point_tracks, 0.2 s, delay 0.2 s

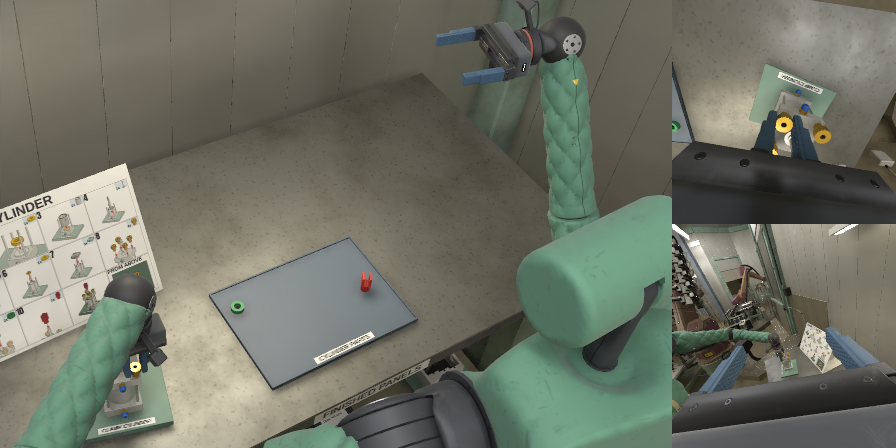R 211 -292 1645, -95 20 -24, -31 -68 66, 110. L -377 270 1749, -11 68 73, -89 25 -38, 21. Base. Camera 1656, 12 -68 -73
0: (516.0, 47.3, 1.673)
1: (469.2, 79.1, 1.602)
2: (440.3, 37.4, 1.688)
10: (131.3, 328.6, 1.662)
11: (123.6, 370.1, 1.742)
12: (144.7, 363.3, 1.757)
base: (0.000, 0.000, 0.000)

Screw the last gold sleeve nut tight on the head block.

0: (516.1, 47.4, 1.673)
1: (469.4, 79.1, 1.602)
2: (440.5, 37.4, 1.688)
10: (131.6, 328.1, 1.663)
11: (129.9, 364.1, 1.752)
12: (138.9, 368.6, 1.747)
